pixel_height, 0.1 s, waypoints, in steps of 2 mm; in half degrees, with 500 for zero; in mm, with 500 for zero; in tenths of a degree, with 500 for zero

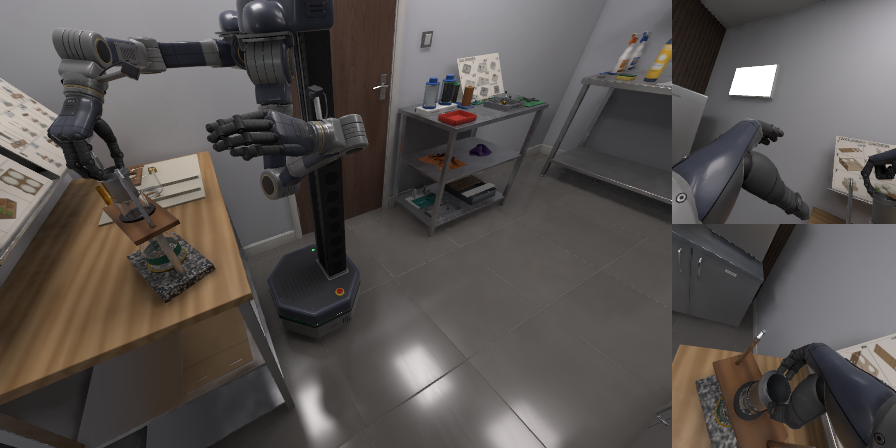R -503 227 509, -1 100 -3, -6 -3 -100, 41, tips 16 17 124, 24 74 126, 6 72 124, -10 43 56, -22 42 51. L -188 165 441, -95 26 -17, 6 68 73, 96, tips 15 12 123, 21 -106 124, 4 -106 125, -13 -107 122, -28 -104 102. Base. Camera 1385, -3 62 78, 100 5 0

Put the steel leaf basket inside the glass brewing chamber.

R110172574502500499485t502514498i499489498m500495499r500499500l501499501 L233144610500501500500 B500500500
